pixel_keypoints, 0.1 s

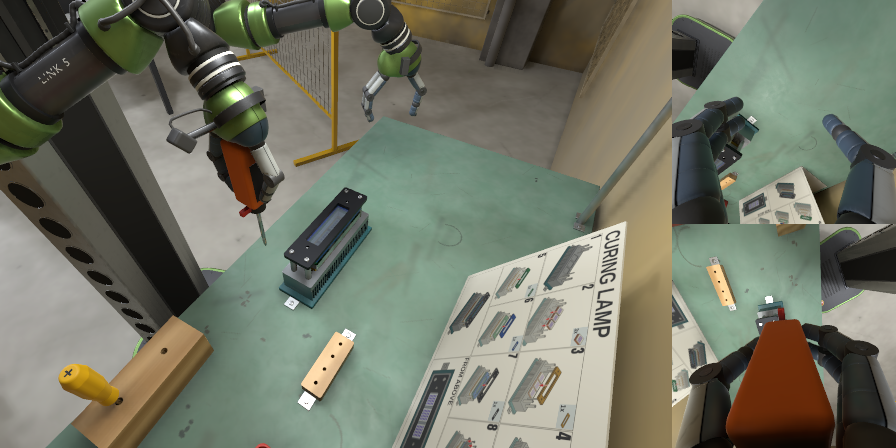R -124 -56 506, 0 68 74, -80 -45 41, 36, tips 0 -27 145, 12 26 146, -12 26 146. L 128 -259 795, -2 68 74, 99 -11 13, 87, tips 0 53 146, 12 -52 147, -12 -51 146. Base. Camera 622, 1 -67 -74

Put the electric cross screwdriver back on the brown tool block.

R349382433385502449367480441t500522493i500482494m500481494 L562251500577328501530333499t500500500i500500500m500500500 B500500500
